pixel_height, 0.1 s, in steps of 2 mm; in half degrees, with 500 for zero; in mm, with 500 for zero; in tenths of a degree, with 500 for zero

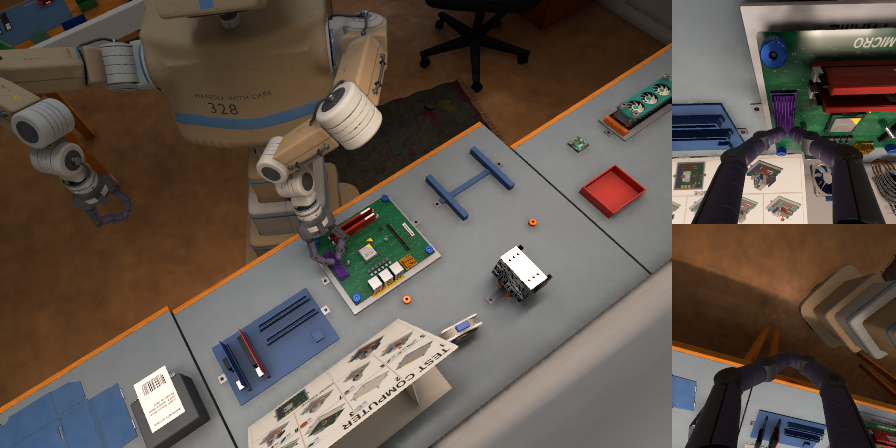R -584 876 506, 0 100 0, 66 0 75, 0, tips 0 -2 138, 0 5 144. L -91 1007 436, 28 87 -41, 82 0 57, 3, tips 0 14 143, 0 -6 144. Base. Camera 1866, -7 88 47, 100 8 0

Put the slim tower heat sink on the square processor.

R120216495t500514491i500470477 L333258430500500500497t500480489i500526480 B500500500
